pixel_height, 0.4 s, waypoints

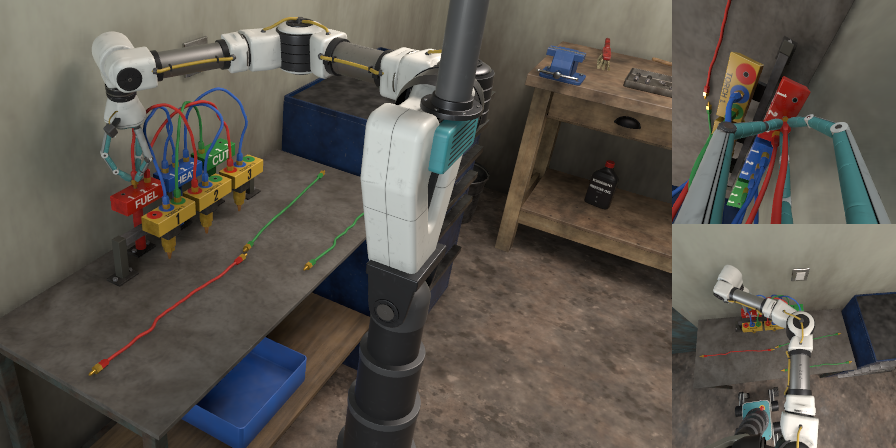R -394 726 1309, 1 99 15, -82 -7 56, 8, tips 0 -8 198, 10 6 199, -10 7 199. Base. Camera 929, 4 53 85, 100 -8 0

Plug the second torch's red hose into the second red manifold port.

R134178194500500500507t500519492i475485488m525485488 B500500500
